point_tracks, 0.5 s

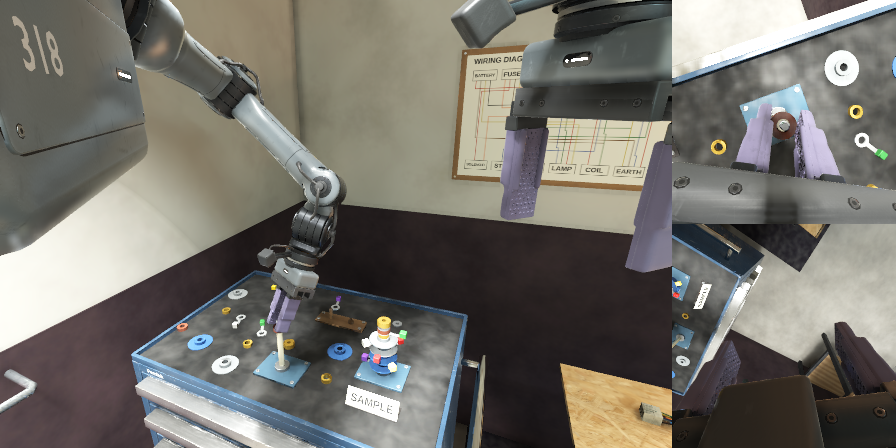R 173 -1 258, 2 94 33, 31 31 -90, 94. L -117 200 722, -34 94 6, -58 -26 78, 24. Base. Camera 542, -3 -94 -33
0: (611.2, 36.8, 0.218)
1: (513.5, 201.5, 0.309)
2: (662.4, 250.6, 0.206)
10: (297.3, 266.1, 0.715)
11: (273.0, 316.0, 0.739)
12: (282.8, 326.2, 0.705)
base: (0.000, 0.000, 0.000)

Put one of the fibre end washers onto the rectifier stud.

0: (611.4, 36.6, 0.218)
1: (513.6, 201.4, 0.309)
2: (662.6, 250.5, 0.206)
10: (298.7, 294.9, 0.736)
11: (277.6, 345.4, 0.752)
12: (281.9, 350.5, 0.736)
